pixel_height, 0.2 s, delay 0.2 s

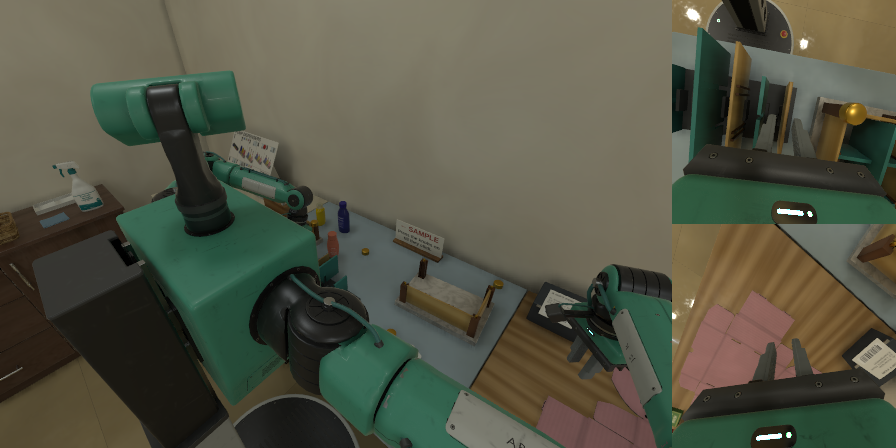R 445 592 339, 0 100 0, -2 0 100, 24. L -190 679 822, -21 95 -21, -71 0 70, 24. Base. Camera 772, -3 56 83, 100 6 0

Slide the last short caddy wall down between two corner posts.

R580364180 L292258071500500500500 B500500500
